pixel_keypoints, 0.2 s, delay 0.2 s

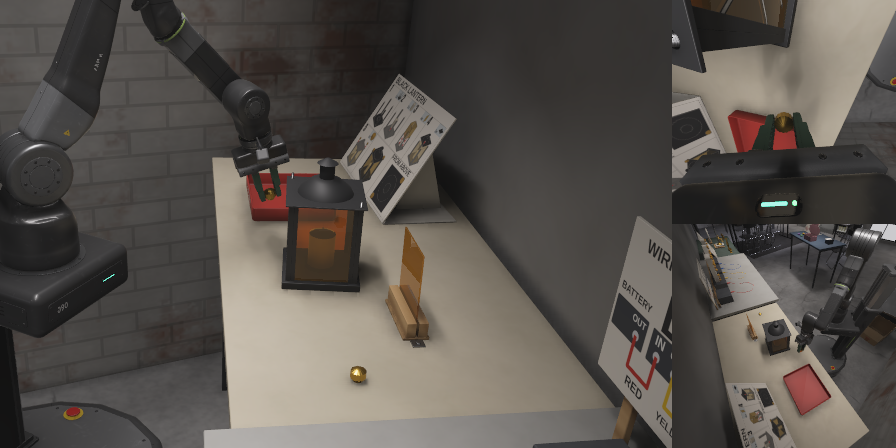R -146 -69 1634, 15 79 60, -93 32 -19, 25. Base. Camera 738, 8 -91 -42

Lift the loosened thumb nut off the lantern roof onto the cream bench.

R430421534433496518423494523 B500500500
